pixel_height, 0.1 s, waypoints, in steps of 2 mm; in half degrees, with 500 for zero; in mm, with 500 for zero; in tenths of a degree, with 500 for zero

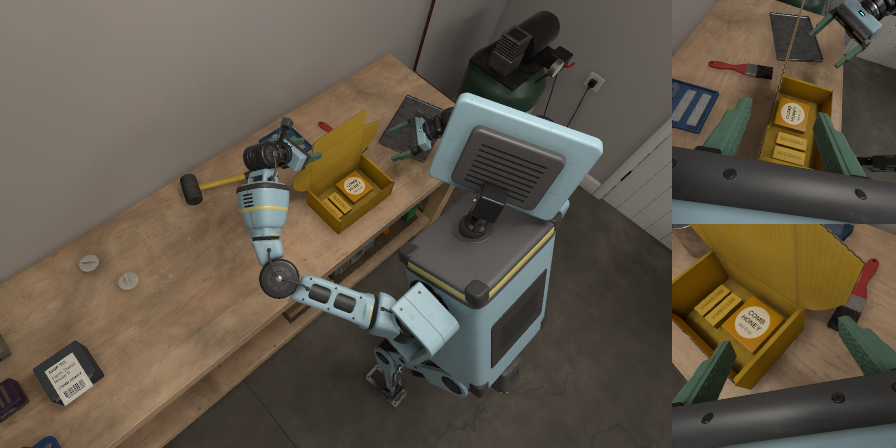R 284 1171 999, -79 62 3, -2 -8 100, 102. L -2 1028 845, 57 55 61, 73 0 -68, 62. Base. Camera 2234, 6 86 50, 100 -7 0

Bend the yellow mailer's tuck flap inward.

R397139533500508502500 L308143604501510499500
